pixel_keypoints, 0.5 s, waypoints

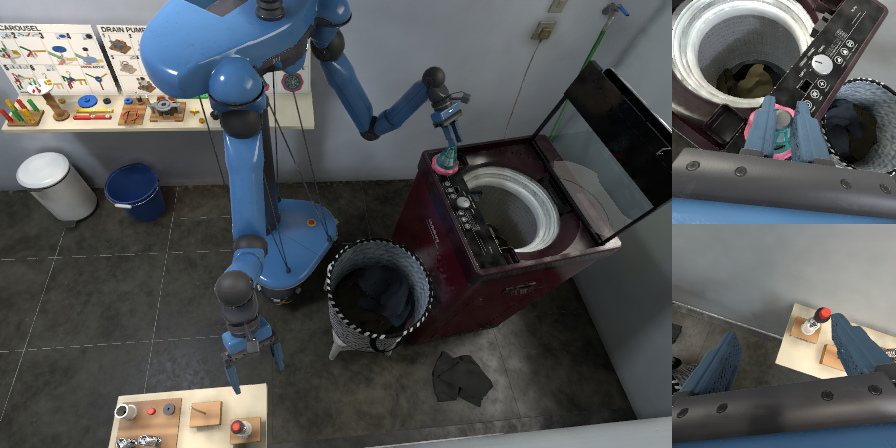R -176 339 833, 14 93 34, -82 30 -49, 94. L 416 -288 1286, 43 84 33, -76 54 -37, 21. Base. Camera 2002, 7 -52 -85

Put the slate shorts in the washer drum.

R407654502441703501394740501 L607325496612380490625366500 B500500500
